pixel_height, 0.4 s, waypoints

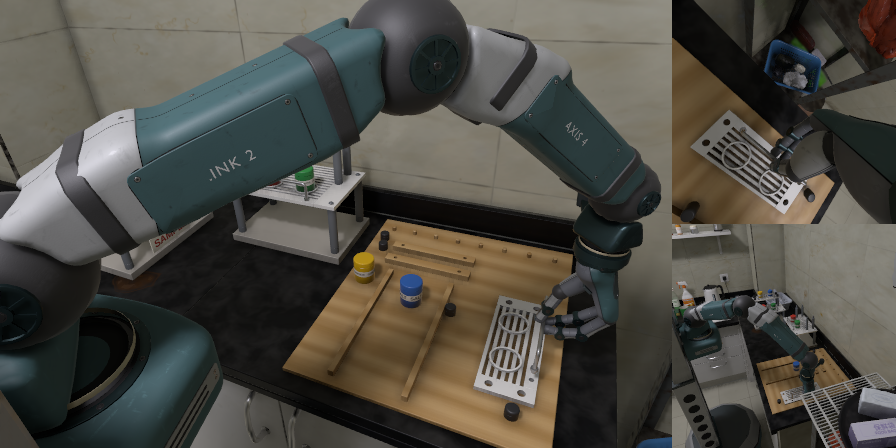R 286 522 522, -59 77 25, 67 64 -37, 2, tips 15 38 124, 24 54 125, 7 55 125. Base. Camera 601, -3 53 84, 100 6 0

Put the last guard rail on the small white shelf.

R547323072500500500498t501507498i499497499m499498499 B500500500
